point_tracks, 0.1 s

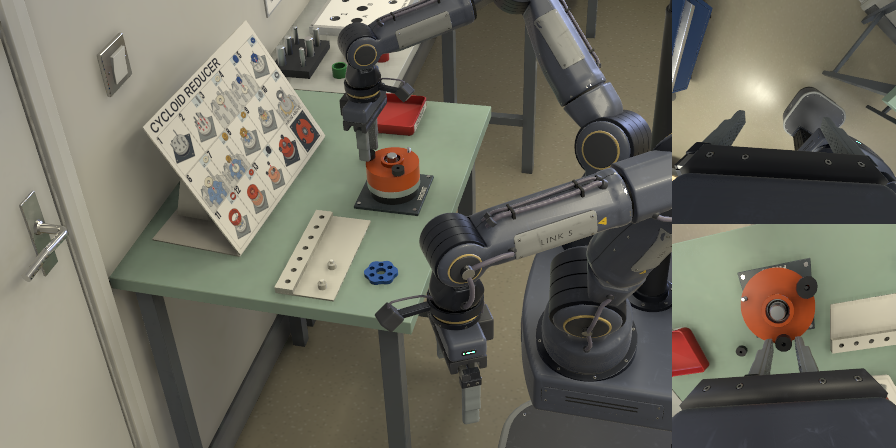R 63 -145 1964, 9 79 61, -38 59 -71, 31. L 159 206 1330, 9 79 61, -19 -59 79, 110. Base. Camera 1186, -9 -79 -61
0: (362.7, 94.6, 1.891)
1: (372.2, 141.0, 1.982)
2: (362.7, 155.3, 1.946)
10: (454.4, 312.8, 1.257)
11: (442.7, 345.8, 1.382)
12: (470.6, 416.2, 1.279)
base: (0.000, 0.000, 0.000)

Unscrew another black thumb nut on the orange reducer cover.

0: (362.9, 94.7, 1.892)
1: (373.6, 141.3, 1.982)
2: (361.6, 155.1, 1.948)
10: (454.6, 312.7, 1.257)
11: (442.8, 345.7, 1.382)
12: (470.7, 416.2, 1.279)
